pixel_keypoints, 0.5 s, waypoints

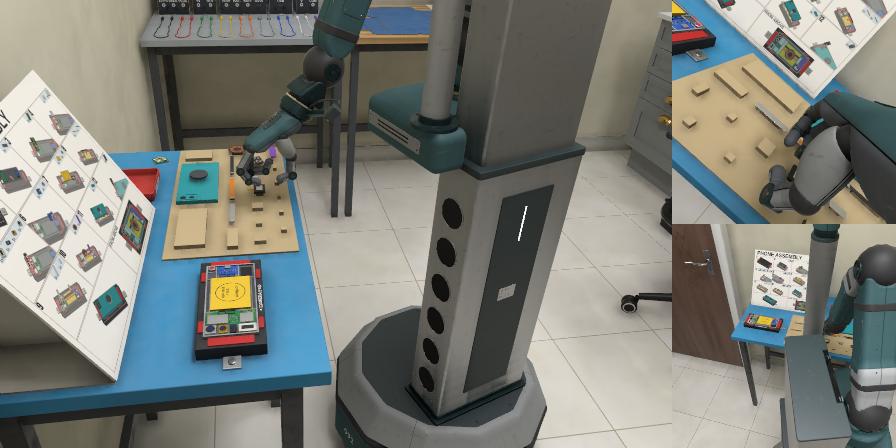R -124 -70 1060, 1 91 41, -96 13 -26, 15, tips 17 25 106, 17 68 107, 6 43 75. Base. Camera 542, 3 -85 -53

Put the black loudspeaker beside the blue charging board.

R428347500443441501422444499t500500500i500500500m500500500 B490501424
